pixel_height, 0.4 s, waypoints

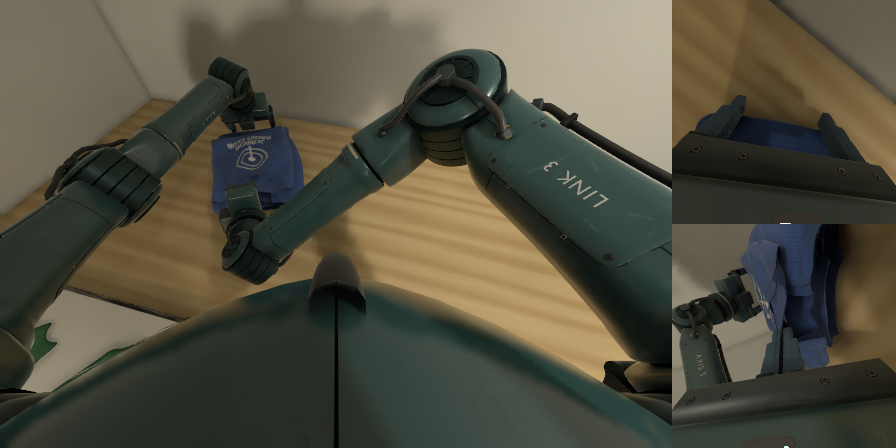R -180 384 354, -30 33 89, 7 94 -33, 2. L -230 418 632, -10 84 53, 98 0 19, 95. Base. Head 0 54. Camera 479, 0 81 58, 100 0 0

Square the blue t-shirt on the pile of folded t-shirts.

R247196096500500500498 L253128061499500500499 B500500500
